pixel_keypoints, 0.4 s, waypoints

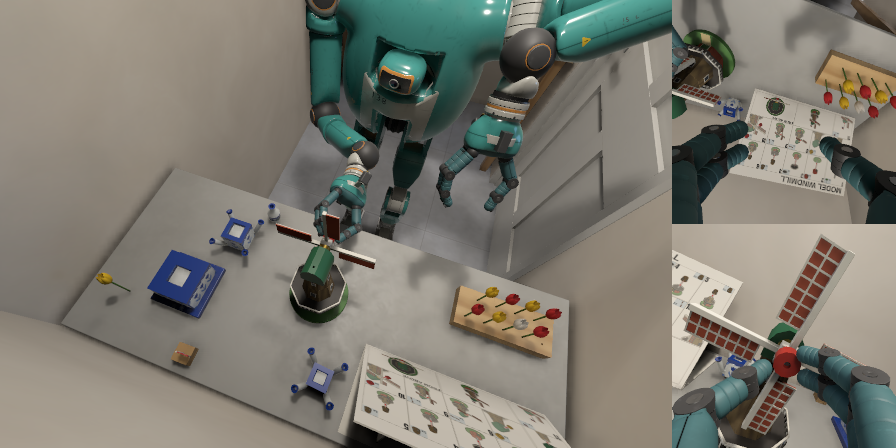R -7 19 696, -34 80 -49, -81 -51 -28, 21, tips 0 -19 145, 12 19 147, -12 19 147. L 240 -44 591, -16 85 49, 99 15 5, 63, tips 0 41 145, 12 -40 147, -12 -40 147. Base. Camera 832, 3 -46 -89

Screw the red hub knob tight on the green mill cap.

R512449506497522524493502482t500495500i500505499m500505499 L657366501654469501607457501t500500500i500500500m500500500 B500500500
